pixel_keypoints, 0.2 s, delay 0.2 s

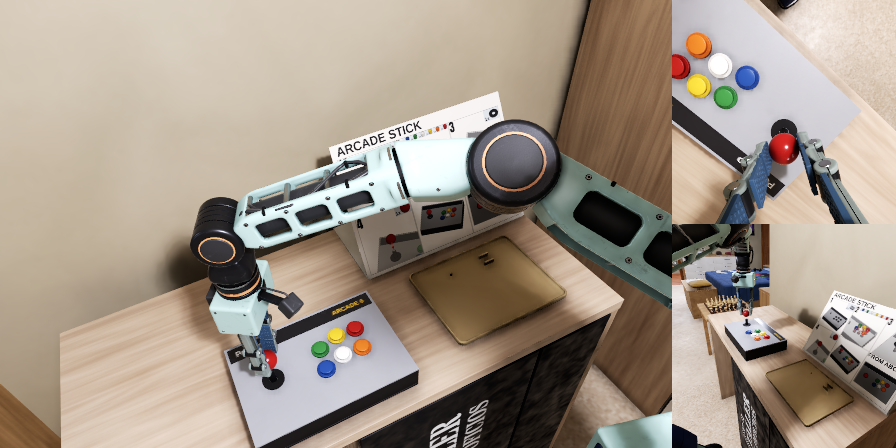R -117 216 799, 10 73 67, -16 68 -72, 33. Base. Camera 817, -10 -73 -67

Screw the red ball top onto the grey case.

R415632511434681506426716513
